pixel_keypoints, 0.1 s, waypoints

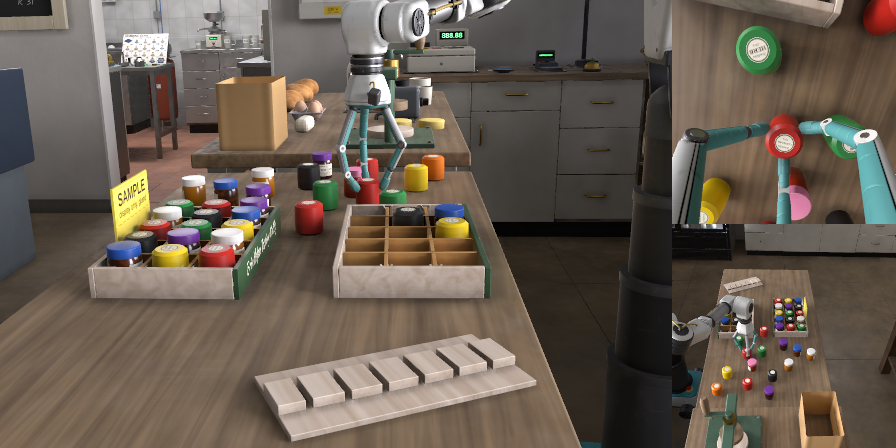R 61 -76 1398, 3 96 27, -92 -9 39, 42, tips 0 -27 199, 24 14 200, -24 14 199. Base. Camera 351, -3 -96 -27

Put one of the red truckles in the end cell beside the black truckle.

R531308487544407489520405485t500520493i474485490m527485490 B500501500
